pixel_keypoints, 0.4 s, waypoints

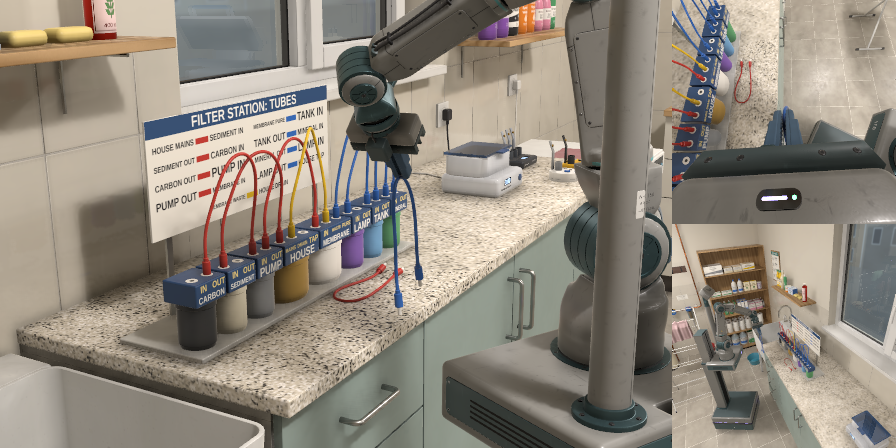R 108 -90 1502, 32 57 76, 89 10 -45, 5. Base. Camera 1523, -2 -96 -26

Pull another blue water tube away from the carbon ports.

R544346500558417499570418500 B507500496
